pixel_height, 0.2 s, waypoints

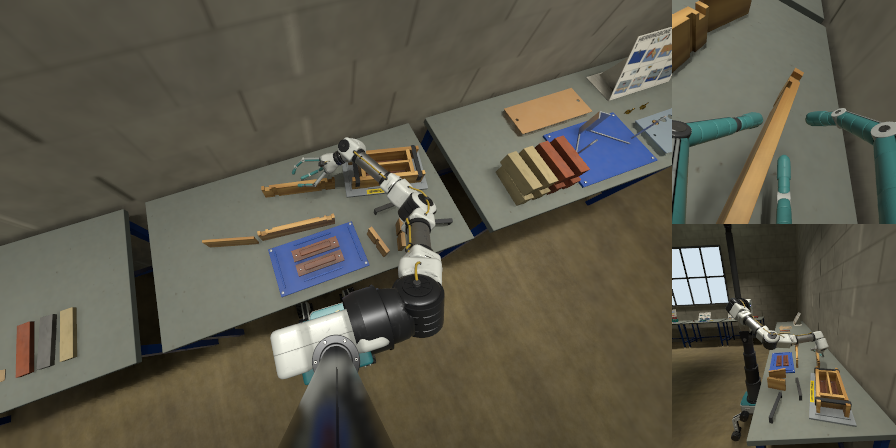R -170 1055 625, -83 54 -13, -15 1 99, 53, tips 0 -33 199, 29 17 200, -28 16 199. Base. Camera 1154, 0 93 36, 100 0 0

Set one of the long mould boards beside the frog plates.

R297182064501501499477t500507498i491495498m508496498 B500500500
